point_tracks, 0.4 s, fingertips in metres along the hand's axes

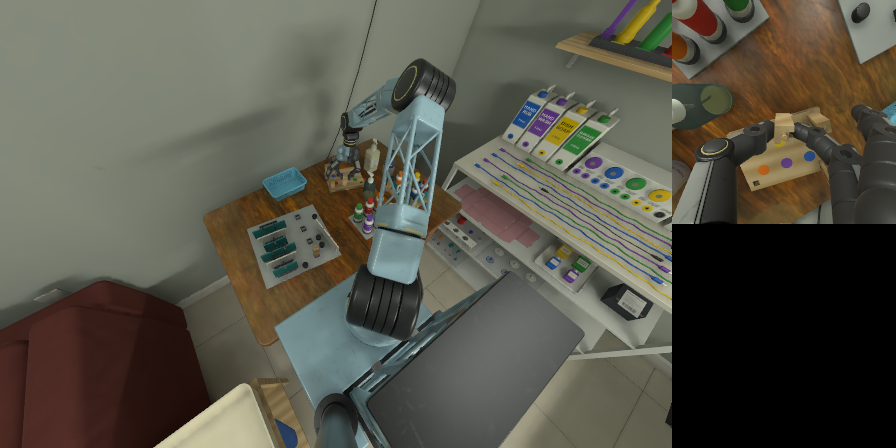R 50 -253 1174, -7 69 72, -99 -11 0, 16, tips 0 -21 175, 30 94 176, 0 18 177, -30 94 176. Camera 948, 0 -57 -82
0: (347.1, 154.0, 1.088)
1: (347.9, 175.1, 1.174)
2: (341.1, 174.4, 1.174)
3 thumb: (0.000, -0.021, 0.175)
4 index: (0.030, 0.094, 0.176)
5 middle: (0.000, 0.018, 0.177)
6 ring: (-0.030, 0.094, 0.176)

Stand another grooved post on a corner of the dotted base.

0: (360.5, 150.3, 1.126)
1: (359.9, 170.6, 1.214)
2: (356.1, 170.9, 1.211)
3 thumb: (0.000, 0.011, 0.159)
5 middle: (0.000, -0.028, 0.149)
